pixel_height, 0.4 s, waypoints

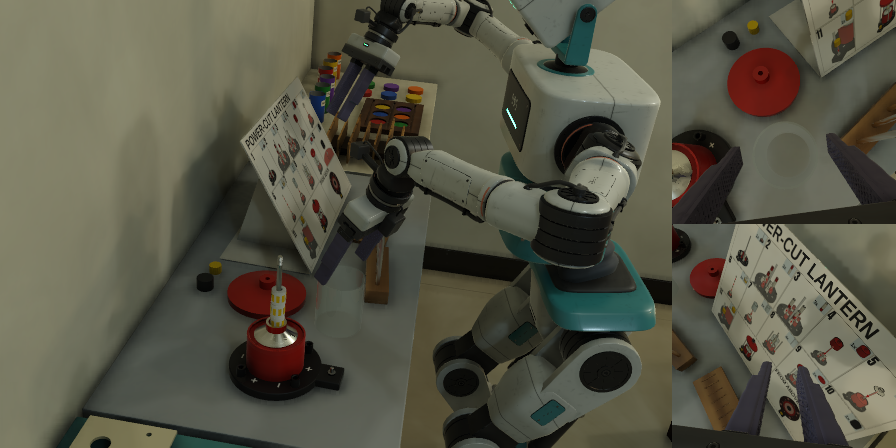R 47 578 1569, -43 85 -31, -58 0 81, 30. L 63 691 1125, -31 92 25, 63 0 77, 101. Base. Camera 819, 3 48 88, 100 -7 0

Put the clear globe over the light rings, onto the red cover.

R337111241500500500500 L341278097501501500500 B500500500
